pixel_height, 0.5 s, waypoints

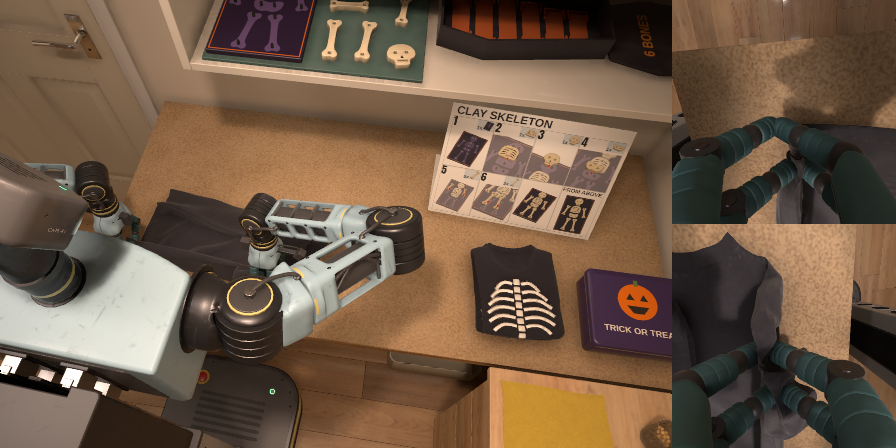R -158 1076 446, -3 99 -17, -22 -17 -96, 0, tips 19 -20 129, 19 -4 127, -19 4 127, -19 -11 128. L -524 1097 538, -4 98 -17, 23 17 96, 0, tips 18 -2 129, 19 -11 130, -19 3 128, -19 19 129. Base. Camera 1164, 0 88 47, 100 0 0

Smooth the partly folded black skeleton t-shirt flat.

R274258063485500503500t500527487i500467471m500470476r500533478 L131233049485500503501t500475481i500540469m500532470r500462476
